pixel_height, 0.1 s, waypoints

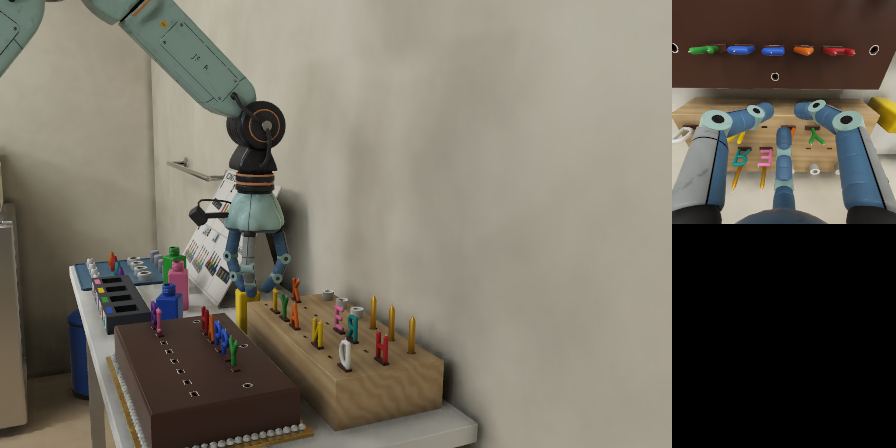R -126 273 988, -1 100 0, 7 0 100, 26, tips 0 -21 146, 18 10 146, -18 10 147. Base. Camera 433, 0 17 98, 100 -2 0

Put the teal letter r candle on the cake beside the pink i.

R300286160500499498499t500500500i500501500m500500500 B500500500
